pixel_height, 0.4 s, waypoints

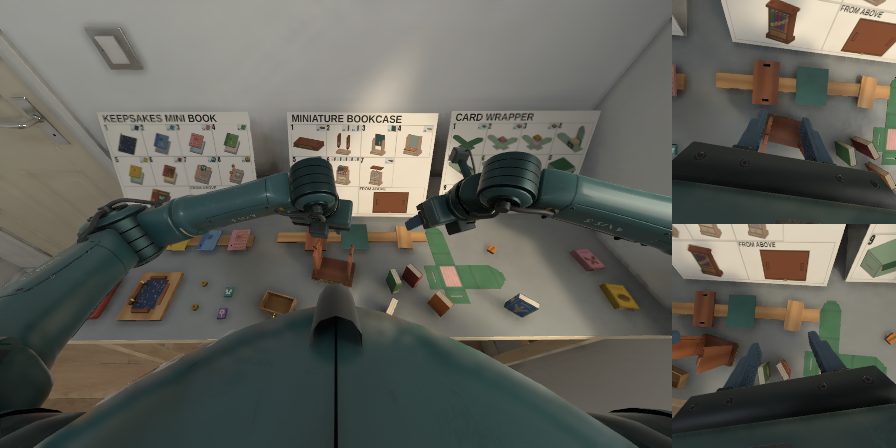R 198 374 324, -13 89 44, 96 0 29, 66. L -21 397 325, 5 92 39, 99 0 -15, 45. Base. Head 0 50. Camera 540, 0 76 65, 100 0 0

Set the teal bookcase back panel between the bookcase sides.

L352218061505482500547 B500500500
